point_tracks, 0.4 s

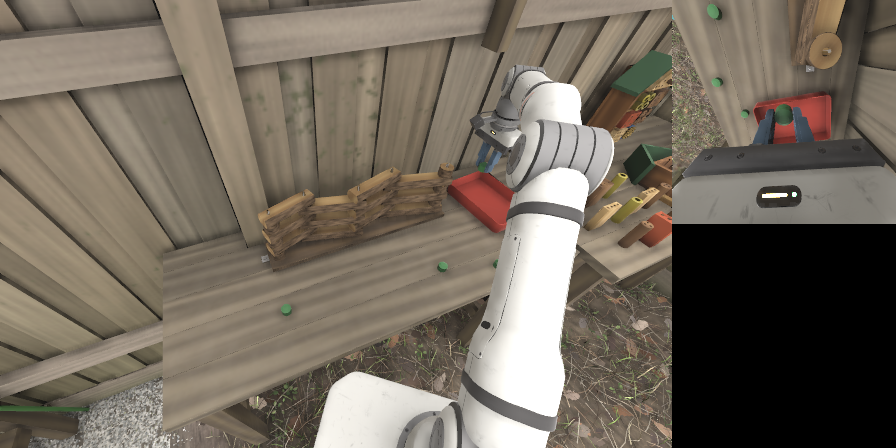R 424 -169 811, 0 67 74, -37 -69 62, 25. Base. Head 16 48. Camera 713, 0 -67 -74
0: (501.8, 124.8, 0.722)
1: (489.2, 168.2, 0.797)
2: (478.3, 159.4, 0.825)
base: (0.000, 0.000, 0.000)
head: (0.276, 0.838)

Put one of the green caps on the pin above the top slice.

0: (470.1, 114.2, 0.726)
1: (459.0, 157.1, 0.805)
2: (451.7, 150.9, 0.825)
head: (0.274, 0.838)
